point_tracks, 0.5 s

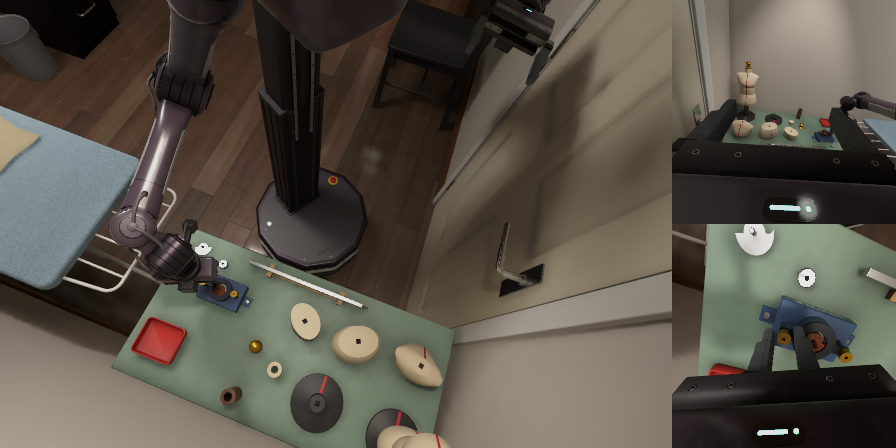R -324 139 810, -7 39 92, 99 -4 10, 23. L 293 -288 587, -45 83 -32, -88 -47 2, 110. Base. Camera 886, 8 -39 -92
0: (185.0, 266.9, 0.700)
1: (192.6, 280.6, 0.808)
2: (210.8, 279.7, 0.812)
10: (520.1, 16.2, 0.625)
11: (468.4, 42.5, 0.588)
12: (534.1, 76.7, 0.586)
base: (0.000, 0.000, 0.000)

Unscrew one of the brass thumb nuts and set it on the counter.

0: (185.5, 267.0, 0.700)
1: (196.7, 277.7, 0.811)
2: (207.2, 282.6, 0.809)
10: (520.4, 16.3, 0.625)
11: (468.7, 42.6, 0.588)
12: (534.4, 76.8, 0.586)
